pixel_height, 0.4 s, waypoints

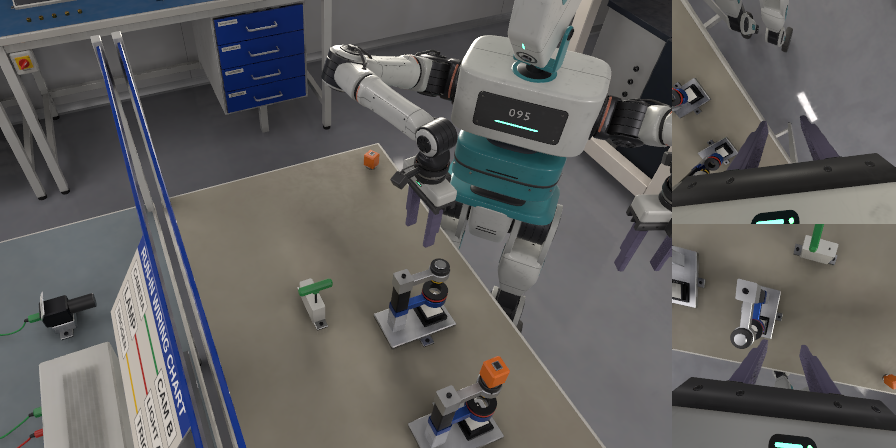R 195 915 844, 0 100 0, -46 0 89, 60. L 600 846 699, 0 100 0, 100 0 3, 60. Base. Camera 1135, 1 73 69, 100 -1 0

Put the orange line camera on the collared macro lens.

R418229220500500500500 L637262289 B490501403
